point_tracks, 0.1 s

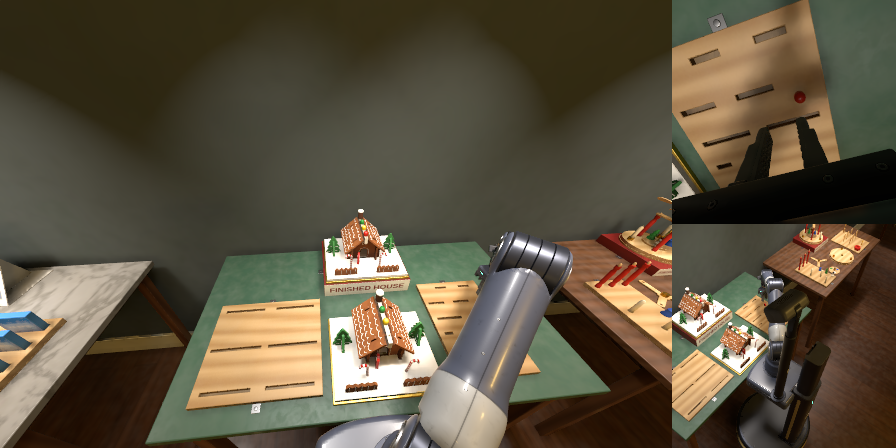R 535 245 804, -1 81 58, 100 -4 7, 30. Base. Camera 782, 0 -81 -59
0: (498.5, 268.0, 0.734)
1: (477.5, 291.7, 0.802)
2: (490.7, 290.8, 0.806)
base: (0.000, 0.000, 0.000)

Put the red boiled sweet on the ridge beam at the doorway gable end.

0: (500.9, 271.5, 0.758)
1: (480.4, 294.1, 0.827)
2: (493.2, 293.2, 0.830)
